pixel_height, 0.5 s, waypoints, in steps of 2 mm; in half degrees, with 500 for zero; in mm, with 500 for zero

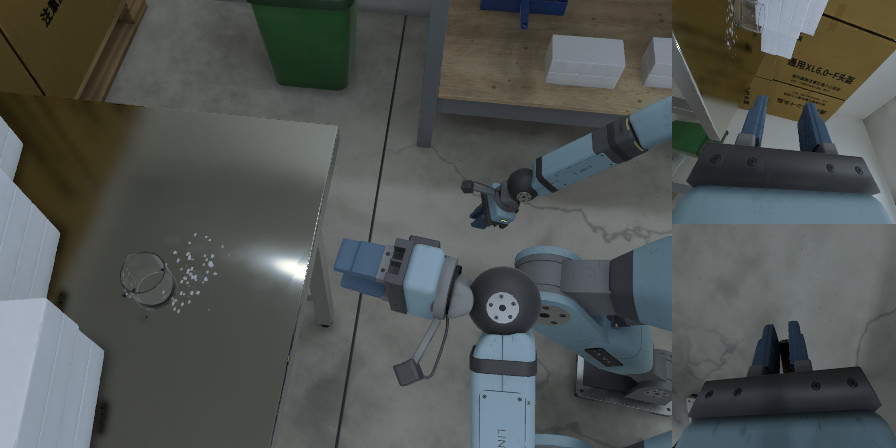R 290 1350 774, -46 89 -1, -1 0 100, 14. L -15 638 310, -94 9 32, -11 -99 -4, 40. Camera 1550, -5 87 50, 100 5 0

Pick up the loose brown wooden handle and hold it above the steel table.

R482208127500500500495 L349242483
